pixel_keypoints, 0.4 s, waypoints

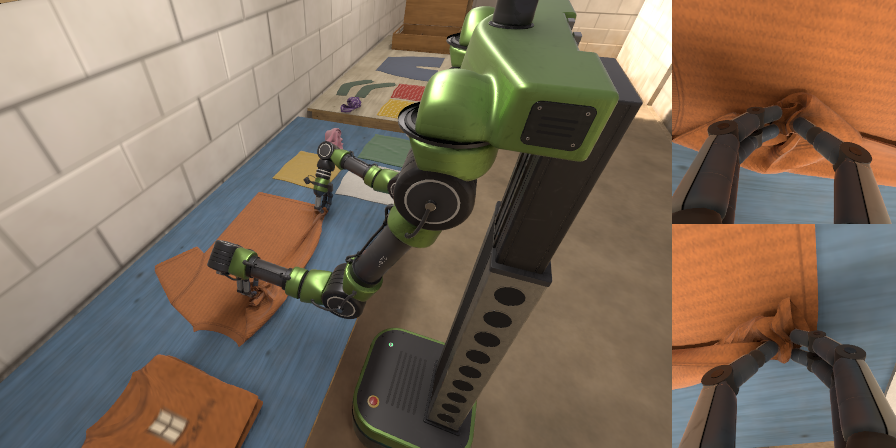R -52 -65 1409, 2 75 66, 45 -60 66, 12, tips 0 -15 144, 12 15 146, -12 13 145. L -270 208 1104, 2 75 66, 29 -64 71, 13, tips 0 18 144, 12 -11 146, -12 -12 146. Base. Camera 1725, -2 -75 -67

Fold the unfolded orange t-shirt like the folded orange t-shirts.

R483439503481481495488467511t500483501i500516501m500517501 L404556504417581515407605493t500513502i500479501m500481501 B500500500
